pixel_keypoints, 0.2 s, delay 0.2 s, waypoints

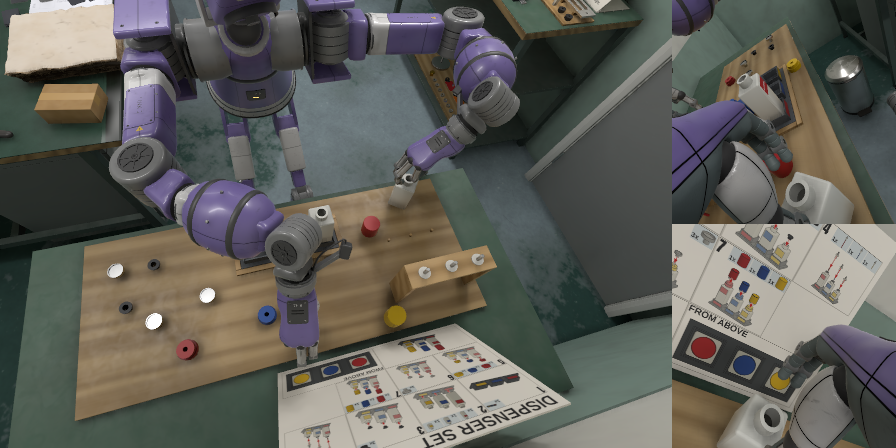R -56 203 617, -7 42 90, 5 91 -42, 71, tips 15 4 124, 24 89 125, 6 89 125, -10 41 66. L 181 -122 759, -7 42 90, 90 -35 24, 52, tips 15 -13 124, 24 -80 126, 6 -80 126, -10 -41 66. Base. Camera 766, 7 -42 -90

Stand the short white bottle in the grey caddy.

R468641499466626492473685506t500510500i499496500m500496499r500500499 L592372500586416499563428501t500501500i500500500m500500500r500500499
